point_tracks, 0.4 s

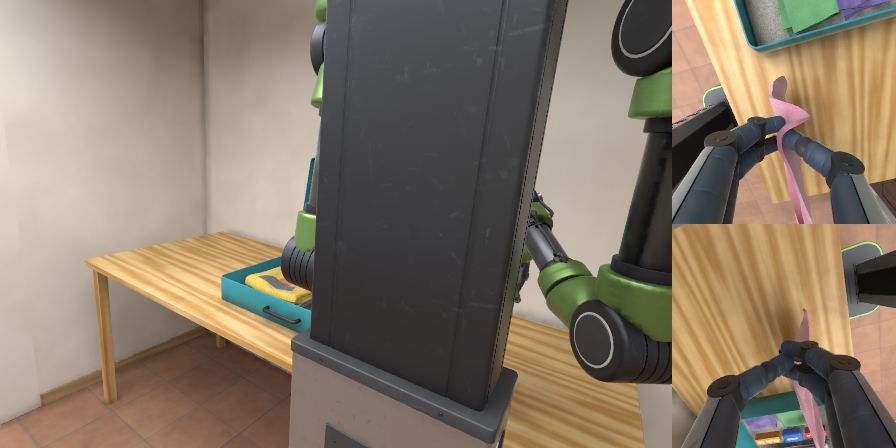R 412 164 882, -3 96 27, -73 16 -66, 0, tips 0 1 139, 12 5 145, -12 1 143. L 230 129 1003, -4 97 25, 82 -11 57, 0, tips 0 4 142, 12 -7 145, -12 -8 145. Base. Camera 636, 6 -97 -23
0: (521.4, 244.8, 0.849)
1: (514.6, 292.5, 0.888)
2: (510.9, 295.0, 0.875)
3: (0.000, 0.001, 0.139)
4: (0.012, 0.005, 0.145)
5: (-0.012, 0.001, 0.143)
10: (426.9, 228.1, 0.973)
11: (424.7, 271.3, 1.009)
12: (419.5, 272.7, 0.997)
13: (0.000, 0.004, 0.142)
14: (0.012, -0.007, 0.145)
15: (-0.012, -0.008, 0.145)
base: (0.000, 0.000, 0.000)

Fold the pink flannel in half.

0: (519.9, 254.8, 0.855)
1: (513.3, 301.9, 0.894)
2: (509.7, 304.5, 0.880)
3: (0.000, 0.017, 0.129)
4: (0.012, -0.014, 0.134)
5: (-0.012, -0.013, 0.135)
10: (425.7, 237.2, 0.979)
11: (423.7, 279.8, 1.014)
12: (418.5, 281.3, 1.003)
13: (0.000, -0.008, 0.136)
14: (0.012, 0.003, 0.140)
15: (-0.012, 0.004, 0.140)
